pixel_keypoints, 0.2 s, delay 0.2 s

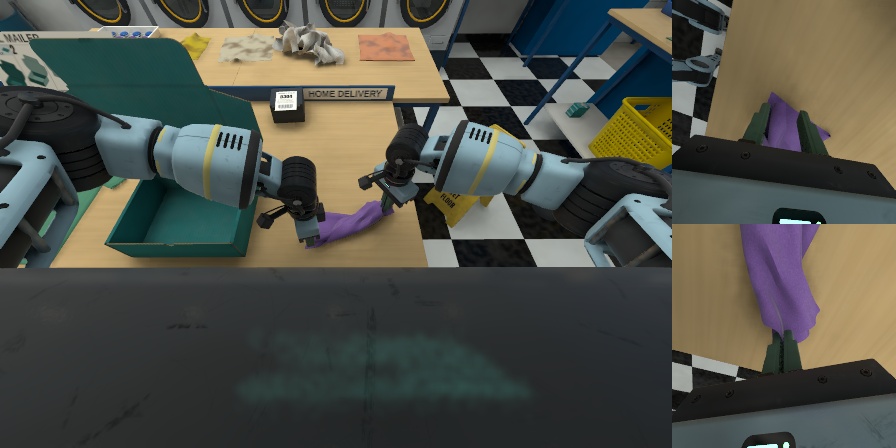R 142 -52 636, -1 49 87, -55 -73 41, 3. L -72 28 590, -1 50 87, -24 -84 49, 39. Base. Head 0 60. Camera 560, 0 -50 -87

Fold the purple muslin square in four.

R559429500552477497545465503 L468480513470502510474531511 B500500500
